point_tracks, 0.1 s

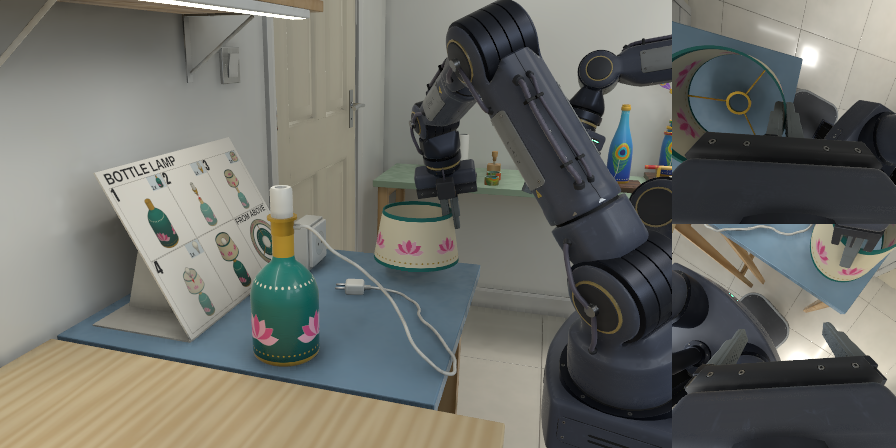R 385 -55 1066, -33 93 15, -31 -26 91, 110. L 229 -4 1164, 23 84 50, 96 -12 -25, 4. Camera 440, -1 -96 -28
0: (574.6, 128.8, 1.049)
1: (572.9, 200.4, 1.007)
2: (526.5, 185.2, 1.126)
10: (442.9, 166.9, 1.105)
11: (457.8, 220.1, 1.161)
12: (445.5, 221.5, 1.167)

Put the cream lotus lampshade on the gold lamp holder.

0: (574.5, 128.8, 1.048)
1: (572.9, 200.4, 1.007)
2: (526.4, 185.2, 1.125)
10: (434.2, 149.4, 1.072)
11: (447.3, 204.9, 1.131)
12: (436.6, 206.3, 1.135)
